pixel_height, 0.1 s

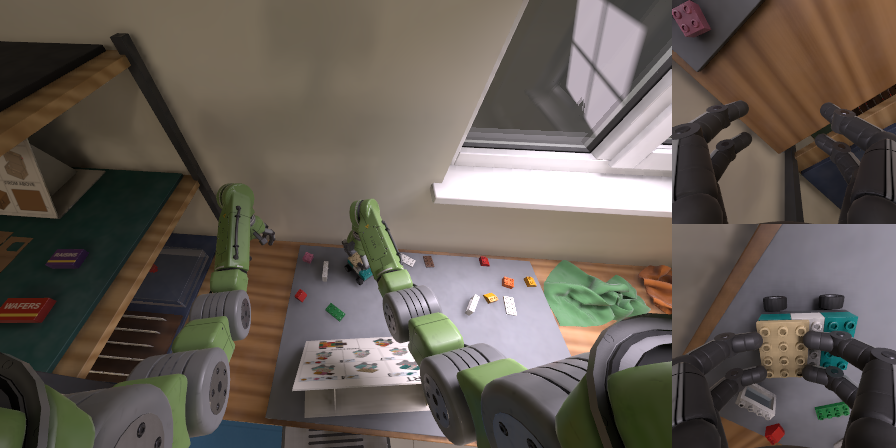R 83 804 468, 0 100 0, 60 0 -80, 35, tips 18 -26 131, 18 25 130, -18 25 131, -18 -25 131. L -273 742 477, -3 100 3, -71 0 -71, 70, tips 19 43 145, 18 -43 145, -18 -42 145, -18 42 145. Base. Camera 875, 0 79 61, 100 0 0

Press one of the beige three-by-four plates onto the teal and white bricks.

R358259061500500500485t500505498i500491497m500491497r500510497 L256246133500500500501t500500500i500500500m500501500r500500500 B500500500
